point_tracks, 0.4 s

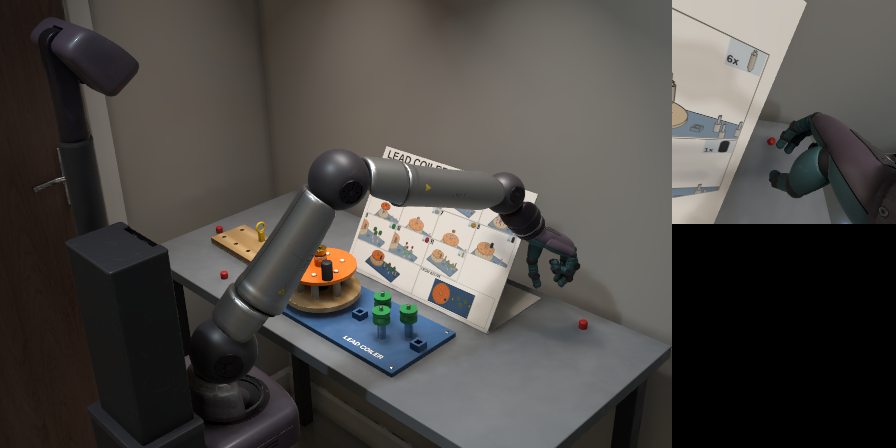R 421 110 1584, 3 90 43, 98 -12 18, 31, tips 15 24 125, 23 70 125, 6 70 125, -10 40 66, -22 39 59. Base. Camera 1733, -5 -90 -44
0: (552.6, 223.9, 1.533)
1: (535.5, 280.3, 1.580)
2: (559.6, 276.9, 1.589)
3: (0.015, 0.024, 0.125)
4: (0.023, 0.070, 0.125)
5: (0.006, 0.070, 0.125)
6: (-0.010, 0.040, 0.066)
7: (-0.022, 0.039, 0.059)
base: (0.000, 0.000, 0.000)

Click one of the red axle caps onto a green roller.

0: (587.3, 240.0, 1.551)
1: (572.3, 297.2, 1.591)
2: (590.1, 289.5, 1.615)
5: (0.006, 0.070, 0.126)
6: (-0.010, 0.041, 0.066)
7: (-0.022, 0.039, 0.060)
